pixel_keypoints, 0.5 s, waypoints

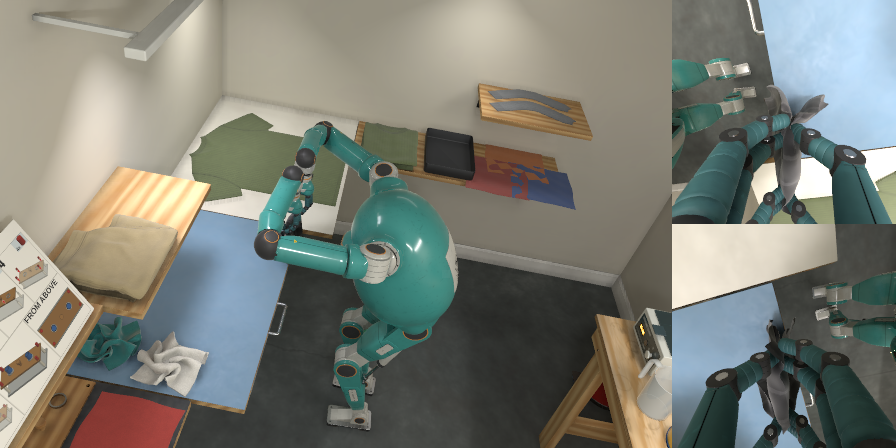R -138 -50 2185, -13 77 62, 93 31 -18, 0, tips 0 -11 145, 12 2 145, -12 0 147. L -174 14 2101, -13 75 65, -93 -32 18, 0, tips 0 14 145, 12 -2 145, -12 0 147. Base. Camera 2351, 13 -75 -64

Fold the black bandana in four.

R473448512467485511472487512t500512494i500493496m500489494 L467477511460513510468516511t500486494i500509496m500512494
